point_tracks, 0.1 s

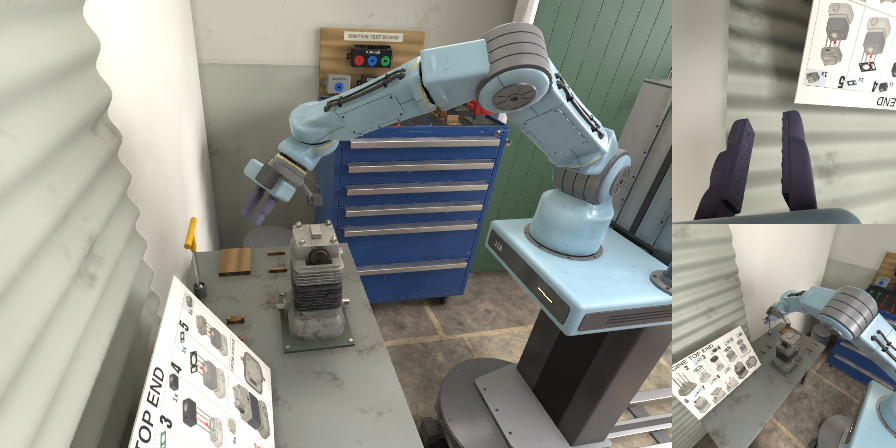R -146 -12 726, -56 83 5, 67 49 -55, 23. Camera 691, 5 -86 -51
0: (291.6, 162.0, 0.720)
1: (248.9, 211.1, 0.738)
2: (262.0, 222.3, 0.715)

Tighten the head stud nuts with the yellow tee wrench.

0: (280.8, 163.4, 0.726)
1: (230.8, 205.3, 0.737)
2: (241.0, 217.3, 0.711)
